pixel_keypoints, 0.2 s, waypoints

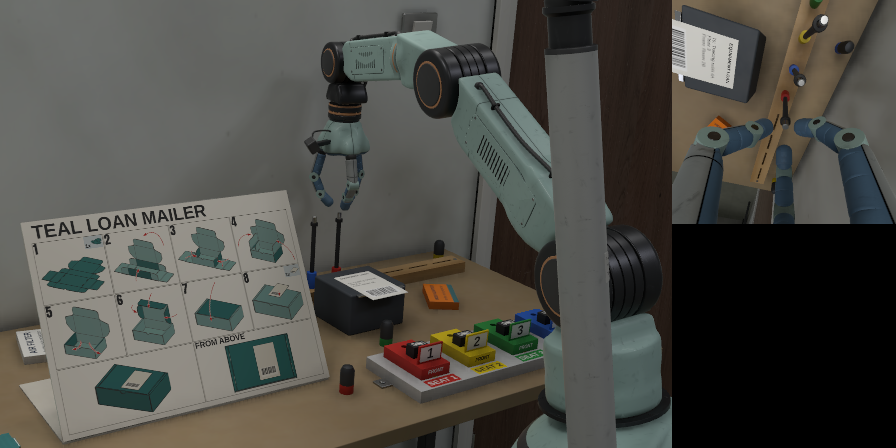R 8 -45 1867, -5 95 30, -37 -29 88, 26, tips 0 -21 146, 18 10 147, -18 11 147. Base. Camera 702, 5 -95 -30

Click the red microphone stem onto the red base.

R506388504508488503498476505t500500500i500500499m500501500 B501500500
